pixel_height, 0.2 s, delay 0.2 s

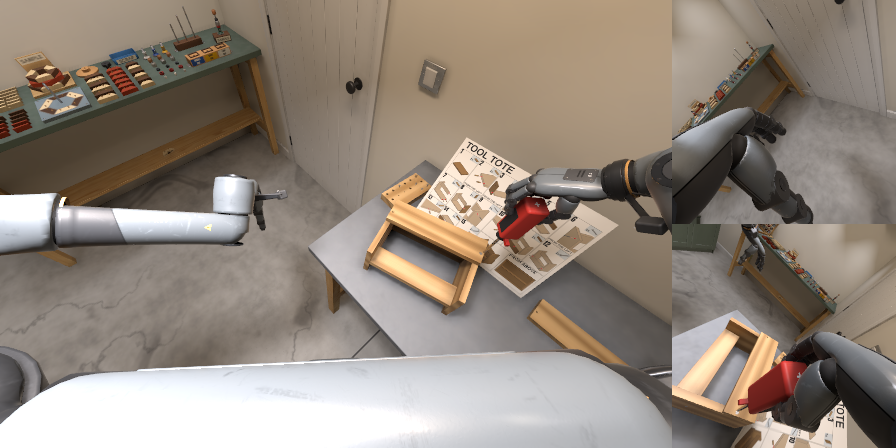R 395 438 301, 2 100 2, -75 0 66, 36, tips 11 20 122, 26 72 125, 6 73 124, -14 43 57. L -218 580 415, -1 100 0, 34 0 -94, 96, tips 17 11 122, 29 -104 124, 6 -104 125, -18 -104 121. Base. Head -2 58. Camera 781, 0 85 53, 100 0 0

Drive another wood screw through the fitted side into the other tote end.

R525213344500500500485t509542484i498476493m500479491r500500500 L257208201t500500500i500500500m500500500r500500500 B500500500
